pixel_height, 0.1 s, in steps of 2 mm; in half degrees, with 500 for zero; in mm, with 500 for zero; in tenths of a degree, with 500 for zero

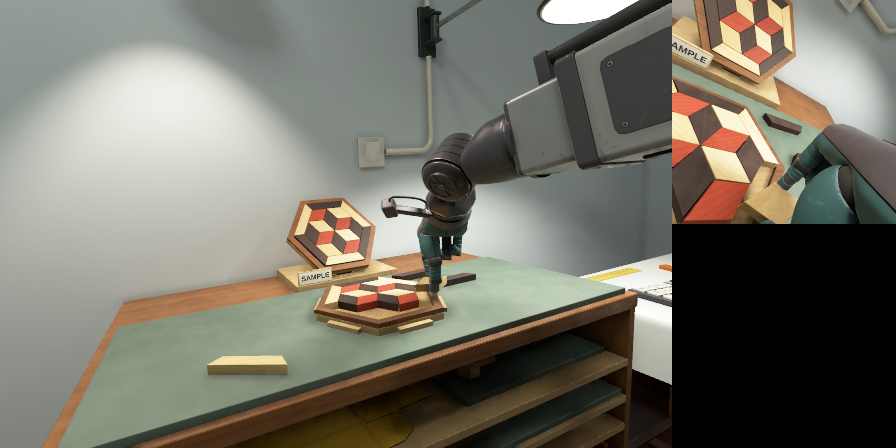R 156 180 585, 1 99 11, 12 -11 99, 12, tips 15 22 122, 15 66 123, 7 32 71, -8 28 65, -17 31 56. Base. Camera 1077, -1 13 99, 100 6 0

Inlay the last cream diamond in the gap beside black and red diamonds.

R404282449501528500488t501513496i502489497m500501499r500501498l500500501 B500500500
